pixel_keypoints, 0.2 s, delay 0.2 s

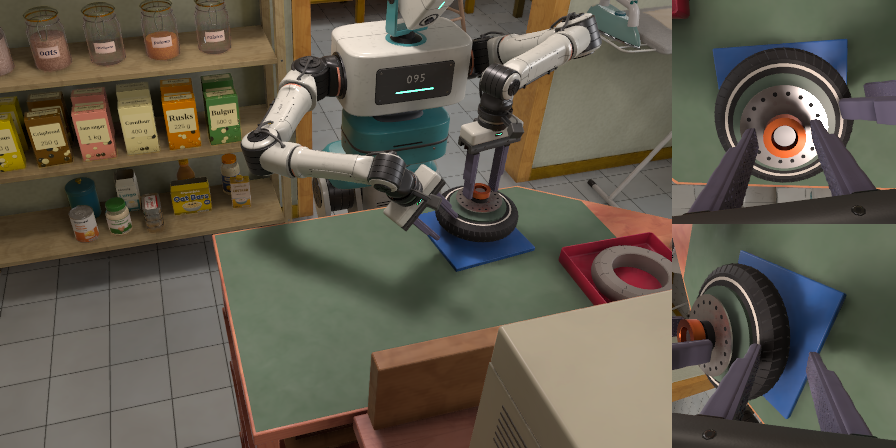R 235 -1 1441, 53 38 76, -63 78 6, 51. L 323 -79 1455, -1 79 62, -90 26 -35, 58. Base. Camera 965, 1 -79 -62

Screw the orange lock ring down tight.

R581466501614483501595516501 L651376500638454499647438502
